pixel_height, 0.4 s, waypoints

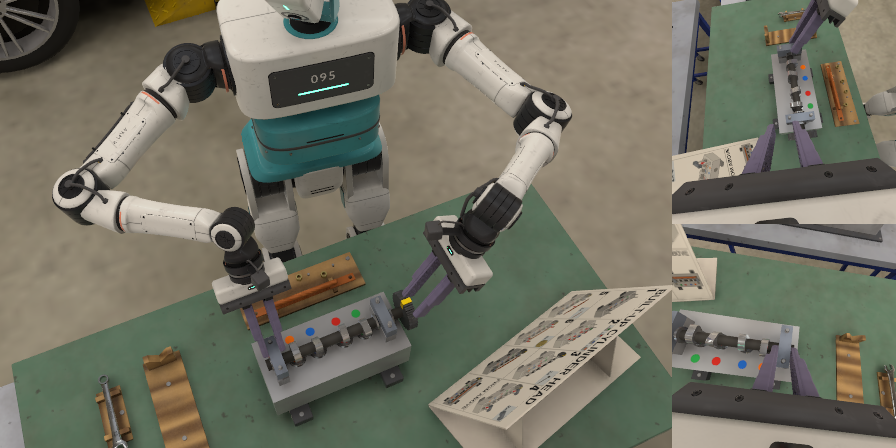R -148 1181 483, 19 86 -47, -92 0 -39, 22. L 120 1093 531, -43 88 -19, -40 0 92, 33. Base. Camera 1342, -2 84 54, 100 2 0

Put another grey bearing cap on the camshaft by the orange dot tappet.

R272346153500500499480 L415300249
